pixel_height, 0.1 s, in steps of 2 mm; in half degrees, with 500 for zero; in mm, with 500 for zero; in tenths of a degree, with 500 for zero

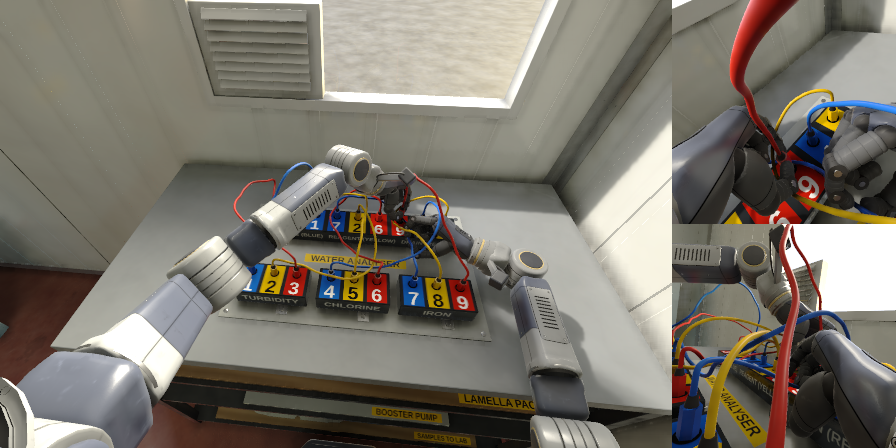R 157 523 432, -83 53 17, -32 -71 63, 5, tips 17 33 107, 18 61 108, 6 43 74, -10 40 66, -21 39 59. L 160 520 513, 31 94 -16, -55 4 -83, 2, tips 19 -34 107, 18 -57 109, 7 -45 63, -10 -43 56, -22 -42 51. Base. Camera 1387, 0 73 68, 100 0 0

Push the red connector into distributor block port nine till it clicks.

R405240432500500500496t500502500i501495500m500501500r500500500l500500500 L401213433500500500498t503473480i507527478r500500500l501501501 B500500500
